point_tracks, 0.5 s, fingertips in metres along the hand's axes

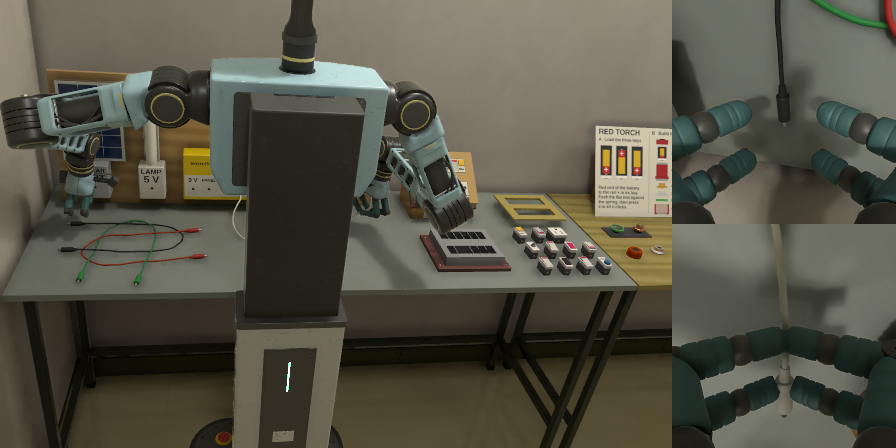R 79 -25 1735, -30 80 53, -68 -56 47, 0, tips 19 -5 108, 19 6 108, -19 11 107, -19 -10 107. L -674 -33 1597, -27 75 60, 14 65 -75, 36, tips 19 26 111, 19 -26 111, -19 -26 111, -19 26 111. Base. Camera 874, 10 -87 -49
0: (376.7, 179.3, 1.672)
1: (365.1, 216.2, 1.730)
2: (360.2, 212.3, 1.740)
3 thumb: (0.019, -0.005, 0.108)
4 index: (0.019, 0.006, 0.108)
5 middle: (-0.019, 0.011, 0.107)
6 ring: (-0.019, -0.010, 0.107)
10: (79.8, 174.0, 1.525)
11: (77.2, 217.3, 1.576)
12: (81.0, 203.8, 1.618)
13 thumb: (0.019, 0.026, 0.111)
14 index: (0.019, -0.026, 0.111)
15 middle: (-0.019, -0.026, 0.111)
16 ring: (-0.019, 0.026, 0.111)
base: (0.000, 0.000, 0.000)

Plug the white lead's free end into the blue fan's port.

0: (376.0, 176.7, 1.685)
1: (355.0, 211.0, 1.734)
2: (349.2, 207.7, 1.729)
3 thumb: (0.019, 0.005, 0.100)
4 index: (0.019, -0.010, 0.094)
5 middle: (-0.019, -0.004, 0.096)
6 ring: (-0.019, 0.004, 0.096)
10: (79.8, 174.0, 1.525)
11: (77.2, 217.3, 1.576)
12: (81.1, 203.7, 1.619)
13 thumb: (0.019, 0.027, 0.111)
14 index: (0.019, -0.027, 0.111)
15 middle: (-0.019, -0.027, 0.111)
16 ring: (-0.019, 0.027, 0.111)
